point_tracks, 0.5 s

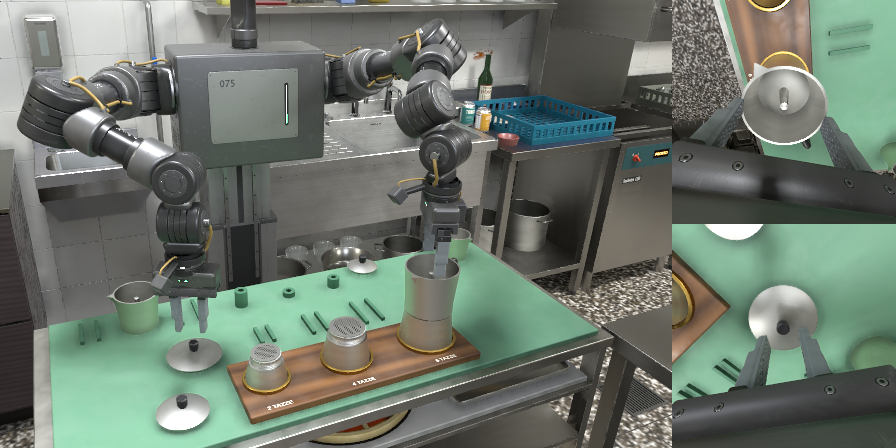R -268 186 1114, -3 91 41, -100 -4 3, 34. L 183 62 1122, -3 91 42, -5 -42 91, 91. Base. Camera 727, 3 -91 -41
0: (185.3, 266.4, 1.064)
1: (204.8, 324.1, 1.113)
2: (175.7, 322.8, 1.115)
10: (439.5, 196.4, 1.072)
11: (427.2, 242.7, 1.173)
12: (439.1, 270.7, 1.072)
base: (0.000, 0.000, 0.000)

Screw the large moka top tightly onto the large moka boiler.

0: (185.4, 266.8, 1.064)
1: (204.9, 324.4, 1.113)
2: (175.8, 323.1, 1.115)
10: (439.6, 197.8, 1.072)
11: (405.6, 250.0, 1.146)
12: (461.7, 265.0, 1.098)
